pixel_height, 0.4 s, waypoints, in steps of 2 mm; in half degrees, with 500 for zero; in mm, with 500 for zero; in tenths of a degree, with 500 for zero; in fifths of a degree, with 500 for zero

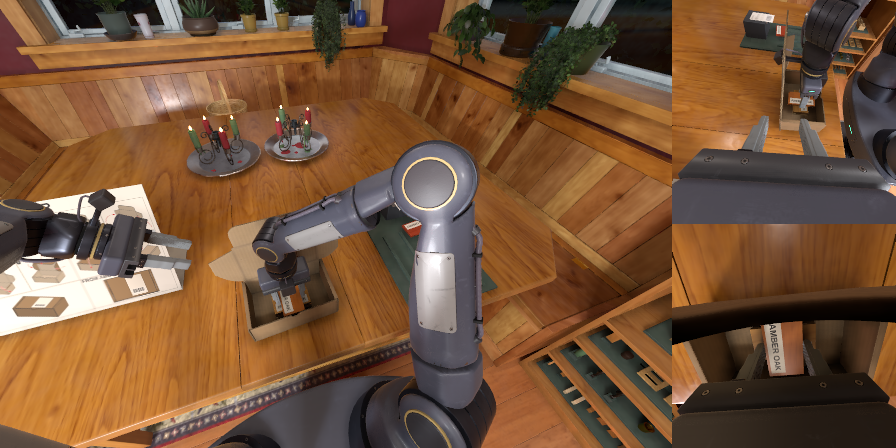R -119 597 317, 0 100 0, 94 0 35, 53. L -314 417 314, 72 64 27, 36 0 -93, 44. Base. Head -17 46. Camera 1420, 0 72 69, 100 0 0

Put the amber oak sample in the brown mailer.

R290295408500500500513 L183253502 B500500500 E501500
